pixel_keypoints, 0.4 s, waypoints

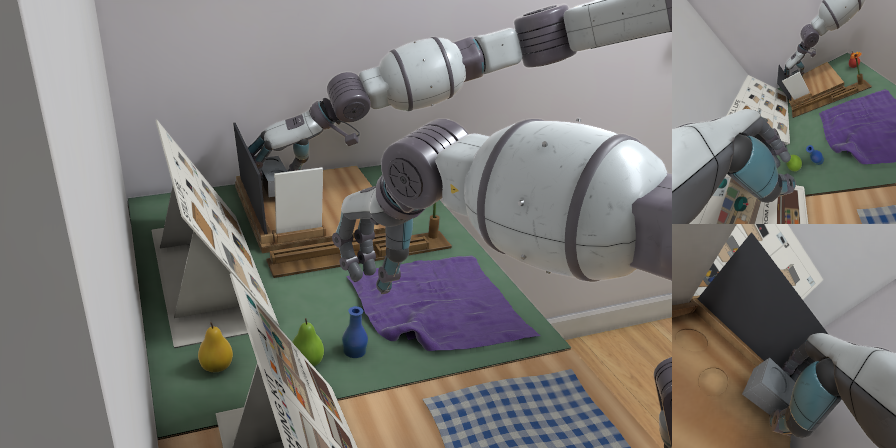R -145 -118 1643, -31 68 66, -93 -7 -36, 52, tips 20 20 153, 30 90 155, 6 93 154. L 54 68 1003, -1 86 51, 57 42 -70, 23, tips 22 -36 154, 30 -80 155, 6 -80 154. Base. Camera 807, 1 -86 -51

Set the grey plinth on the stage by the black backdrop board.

R450369502449430500425426504t501511499i500492499m500498500 L540459500547582498527559501t500500500 B500500500
